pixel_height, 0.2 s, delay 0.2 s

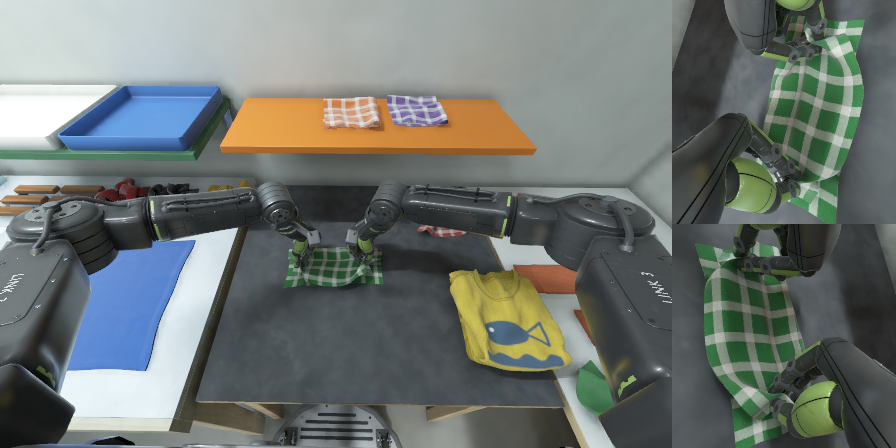R 76 573 374, 26 93 -26, -67 36 65, 0, tips 16 41 123, 24 54 125, 6 52 124, -10 43 57, -22 42 52. L -90 571 368, -25 93 -26, -64 -37 -67, 0, tips 15 -35 126, 24 -46 124, 7 -49 126, -10 -42 56, -22 -41 51. Base. Camera 610, 0 75 66, 100 0 0

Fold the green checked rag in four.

R367260041504500505541t499477501i500520500m500523501r500498508l501497507 L298261043504500496541t500517499i500473501m499474499r500502509l501503508 B500500500
